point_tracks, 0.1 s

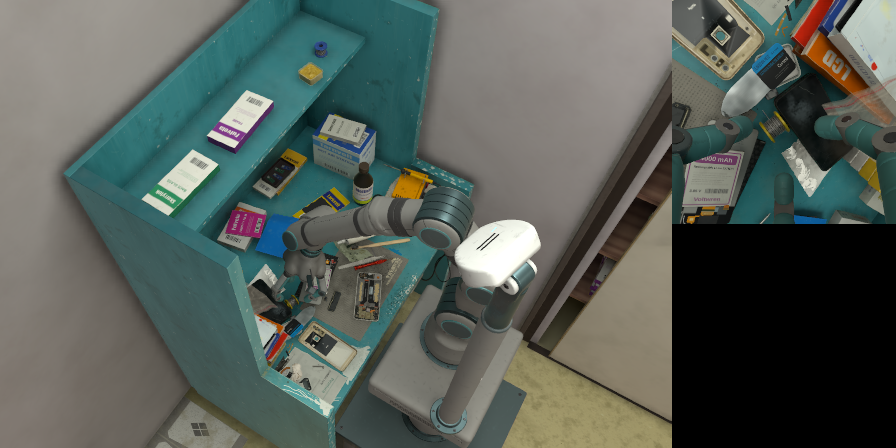R -120 187 1777, -29 66 69, -90 -43 4, 70, tips 0 -45 179, 39 22 179, -38 22 179. Camera 1677, -1 -54 -84
0: (302.9, 263.0, 1.694)
1: (306.6, 296.3, 1.775)
2: (278.0, 282.3, 1.779)
3: (0.000, -0.045, 0.179)
4: (0.039, 0.022, 0.179)
5: (-0.038, 0.022, 0.179)

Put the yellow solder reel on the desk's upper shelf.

0: (302.8, 264.0, 1.697)
1: (305.1, 296.6, 1.778)
2: (279.2, 283.9, 1.782)
3: (0.000, -0.039, 0.179)
4: (0.034, 0.019, 0.179)
5: (-0.033, 0.019, 0.179)
